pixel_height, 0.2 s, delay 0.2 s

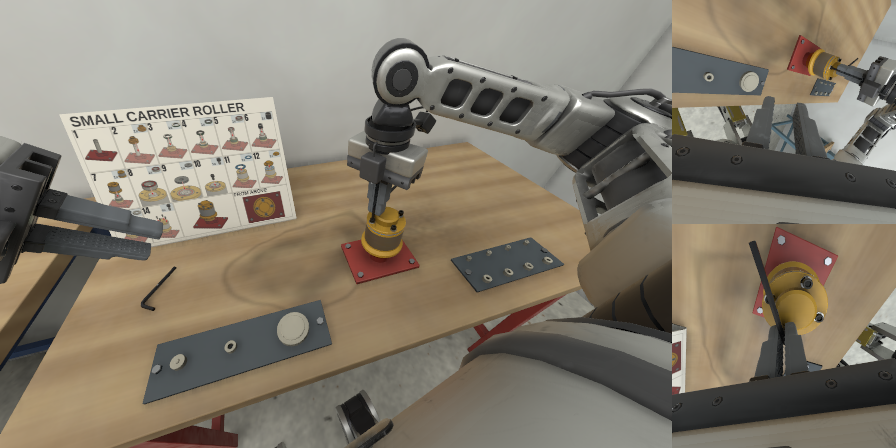R 76 267 320, 0 100 0, 77 0 -64, 5. L -211 182 162, 63 71 33, 63 -71 32, 23. Base. Camera 422, 0 70 72, 100 0 0

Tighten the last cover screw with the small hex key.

R375205156500490500495 L141238240 B500500500
